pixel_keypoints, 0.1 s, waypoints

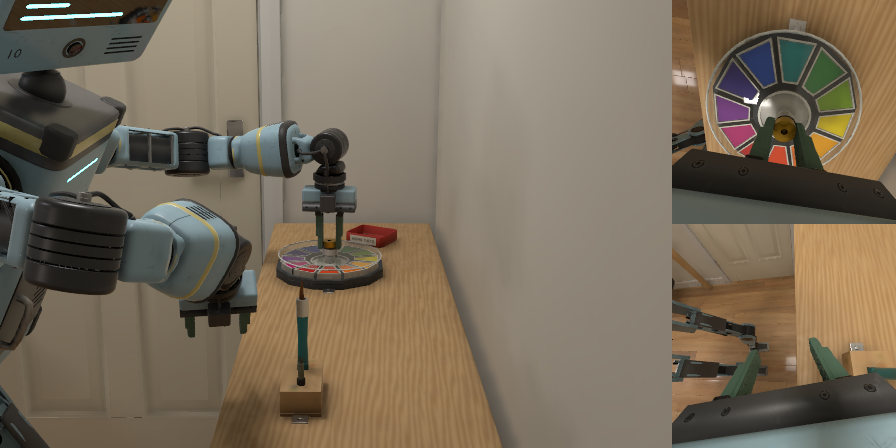R -182 157 1440, -11 58 81, 98 -5 17, 68. L -14 40 2000, 0 97 26, 100 3 -9, 27. Base. Camera 621, 0 -97 -26

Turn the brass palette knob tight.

R383589501353654500410648501 L493445500499529495488524505 B500500500
